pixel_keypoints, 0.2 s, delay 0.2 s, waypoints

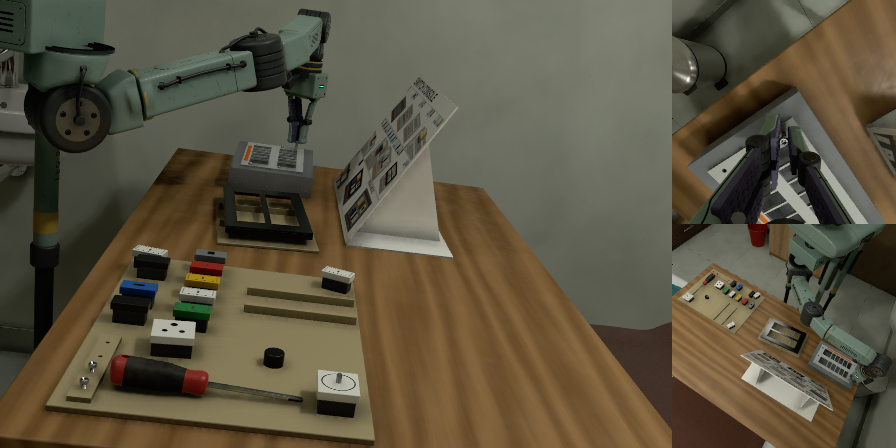R -84 -202 1887, -14 95 30, 83 27 -49, 7. Base. Camera 454, 14 -95 -29

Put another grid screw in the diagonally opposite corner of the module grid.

R469293501459369500466372502 B499500500
